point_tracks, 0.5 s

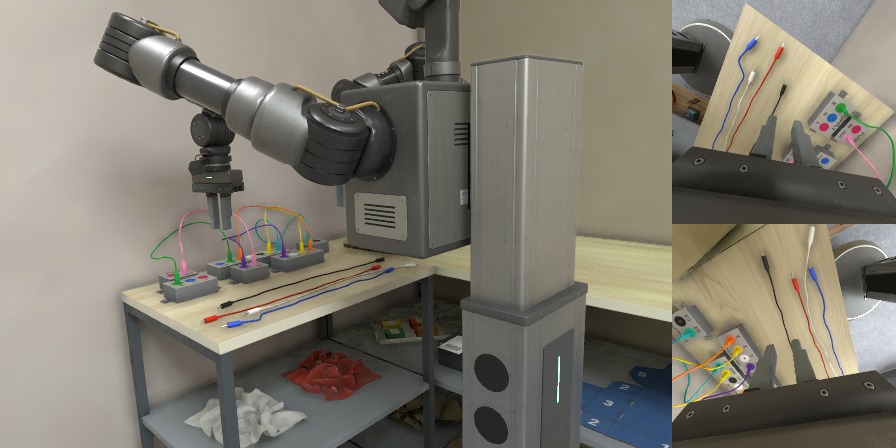R 21 -58 1366, 1 99 16, 53 13 -84, 22. L -258 0 1122, 4 98 18, -88 -5 48, 22. Base. Camera 380, -5 -98 -18
0: (342.6, 157.8, 1.347)
1: (338.7, 201.3, 1.384)
2: (347.1, 202.7, 1.348)
10: (215.5, 169.5, 1.101)
11: (213.0, 222.5, 1.132)
12: (227.4, 223.4, 1.112)
base: (0.000, 0.000, 0.000)

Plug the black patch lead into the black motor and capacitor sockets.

0: (354.8, 180.0, 1.379)
1: (360.4, 218.2, 1.438)
2: (370.8, 219.7, 1.407)
10: (238.5, 195.2, 1.157)
11: (224.5, 245.7, 1.160)
12: (237.3, 247.4, 1.136)
